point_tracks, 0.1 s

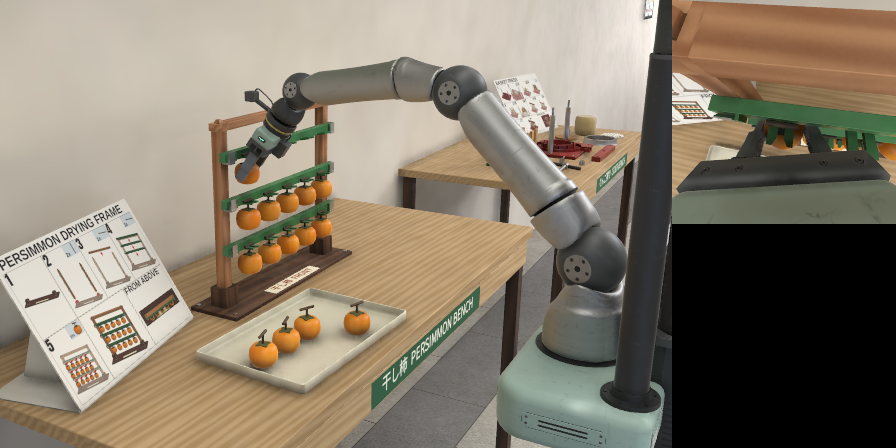R -195 -114 1746, -54 73 42, 31 -28 91, 52. Base. Camera 714, 0 -96 -29
0: (274.5, 128.8, 1.696)
1: (239.7, 174.9, 1.713)
2: (253.2, 167.5, 1.778)
base: (0.000, 0.000, 0.000)

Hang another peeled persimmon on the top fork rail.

0: (274.6, 128.8, 1.696)
1: (238.6, 175.5, 1.708)
2: (254.4, 166.9, 1.784)
